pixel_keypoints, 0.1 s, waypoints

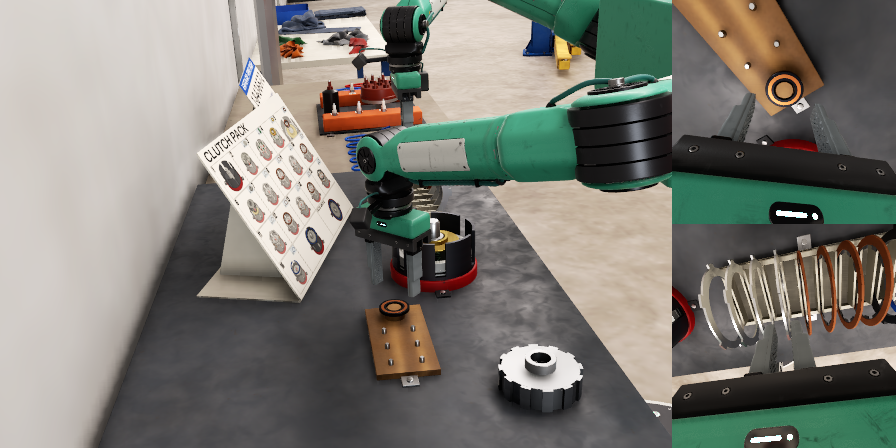R 148 -198 1476, 8 92 38, -4 -38 92, 16. L 92 90 1111, 8 92 39, -74 -20 64, 62. Camera 1450, -7 -92 -39

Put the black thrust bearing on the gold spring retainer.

R567270500571360500569353500 L553505506536599505578621506
